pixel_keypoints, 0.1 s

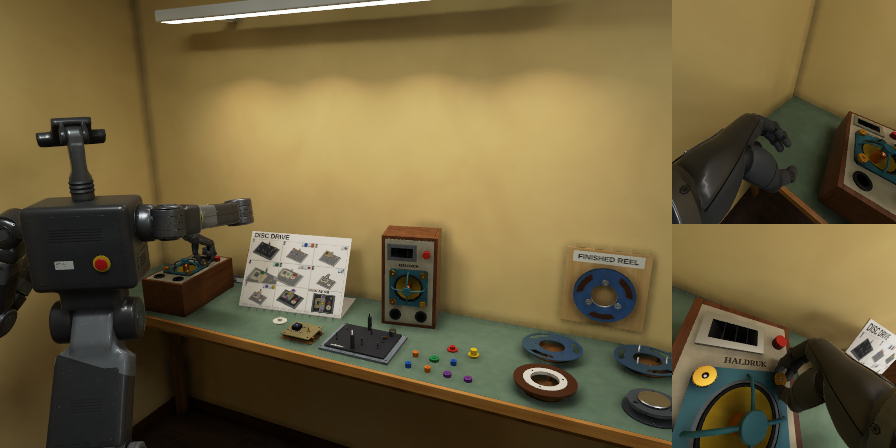R -532 152 2091, 2 96 26, 76 -19 63, 11, tips 10 35 123, 24 62 125, 5 60 124, -10 41 57, -22 41 52. L -874 127 1946, 66 59 47, 42 23 -88, 29, tips 15 -25 124, 24 -68 125, 6 -69 126, -10 -40 66, -21 -39 60. Base. Camera 836, -2 -96 -26

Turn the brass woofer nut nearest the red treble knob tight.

R365512500366555502371553499t513523490i497487495m501492496r500502499l500501499 L240521500268553497268545502t500501500m500500500r500500499l500500500 B500500500
